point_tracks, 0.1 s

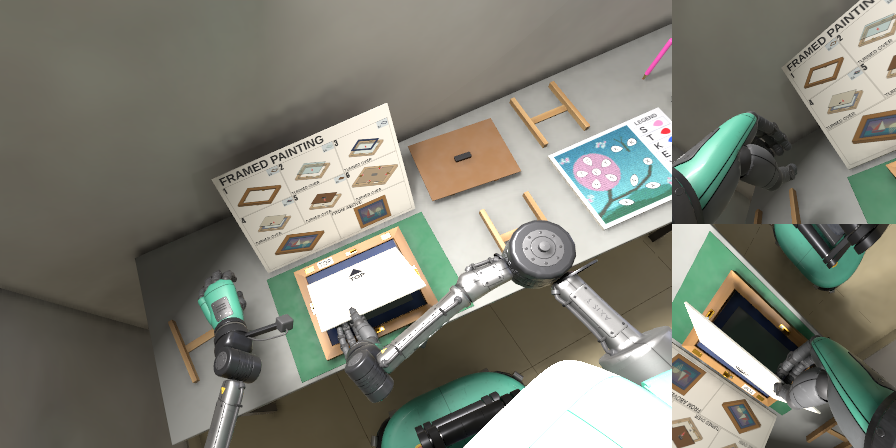R 41 193 874, -32 -57 76, 36 67 65, 0, tips 15 38 124, 22 51 124, 4 51 124, -13 47 120, -28 51 109. L -221 139 905, -8 -3 100, 47 88 6, 20, tips 15 -29 125, 21 -64 125, 4 -64 125, -12 -65 121, -27 -67 109. Base. Camera 1009, -15 -39 -91
0: (377.1, 361.3, 0.784)
1: (352.8, 312.1, 0.868)
2: (355.9, 317.0, 0.881)
3: (0.015, 0.038, 0.124)
4: (0.022, 0.051, 0.124)
5: (0.004, 0.051, 0.124)
6: (-0.013, 0.047, 0.120)
7: (-0.028, 0.051, 0.109)
10: (223.2, 298.5, 0.785)
11: (238.3, 294.9, 0.906)
12: (229.3, 278.9, 0.903)
13: (0.015, -0.029, 0.125)
14: (0.021, -0.064, 0.125)
15: (0.004, -0.064, 0.125)
16: (-0.012, -0.065, 0.121)
17: (-0.027, -0.067, 0.109)
base: (0.000, 0.000, 0.000)

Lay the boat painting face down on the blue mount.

0: (379.2, 360.1, 0.792)
1: (354.6, 311.5, 0.876)
2: (357.7, 316.4, 0.889)
3: (0.009, 0.063, 0.112)
4: (0.019, 0.032, 0.114)
5: (0.004, 0.048, 0.123)
6: (-0.012, 0.043, 0.118)
10: (223.2, 298.5, 0.785)
11: (238.3, 294.9, 0.906)
12: (229.2, 278.9, 0.903)
14: (0.021, -0.065, 0.125)
16: (-0.012, -0.066, 0.121)
